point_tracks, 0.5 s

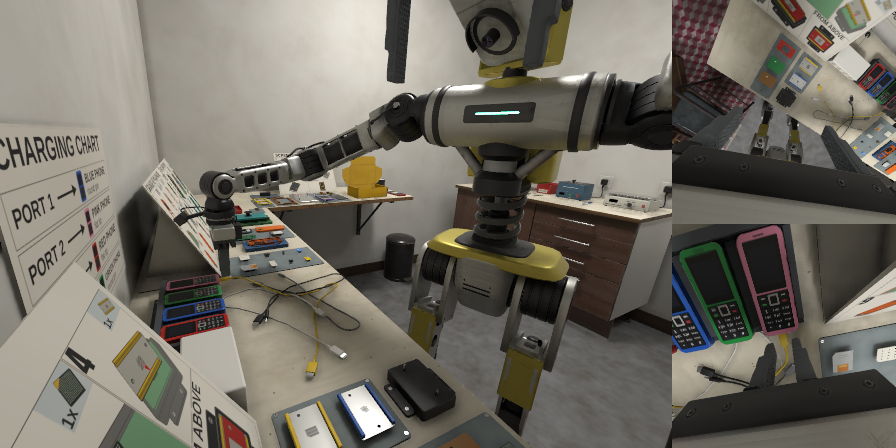R -275 111 740, -3 96 28, -45 -26 85, 23. L 106 -144 264, -2 96 28, -73 -21 65, 110. Base. Camera 380, 2 -96 -28
0: (219.8, 221.3, 0.706)
1: (224.9, 271.4, 0.722)
2: (222.7, 264.6, 0.758)
10: (475.7, -113.0, 0.231)
11: (391.7, 69.3, 0.306)
12: (541.5, 47.1, 0.222)
base: (0.000, 0.000, 0.000)

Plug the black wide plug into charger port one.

0: (241.1, 226.9, 0.619)
1: (252.4, 281.6, 0.644)
2: (237.0, 277.3, 0.662)
10: (476.0, -113.1, 0.231)
11: (391.9, 69.2, 0.306)
12: (541.8, 47.0, 0.222)
